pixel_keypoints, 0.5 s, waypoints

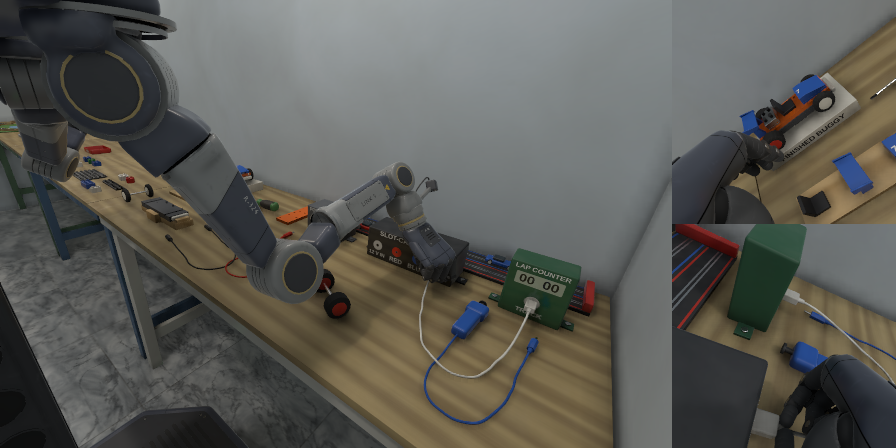R 215 122 691, 7 82 56, 64 40 -66, 0, tips 16 37 106, 19 52 108, 7 44 64, -10 43 57, -22 41 52. L -609 -271 1086, -4 91 40, -62 29 -72, 96, tips 15 12 123, 21 -106 124, 4 -106 125, -13 -107 122, -28 -104 102. Base. Camera 414, 4 -91 -41

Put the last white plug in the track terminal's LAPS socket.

R602516501589575505600585497t502492500i499511500m499499510r500498508l501498506 L319329501308386501342380501 B500500501
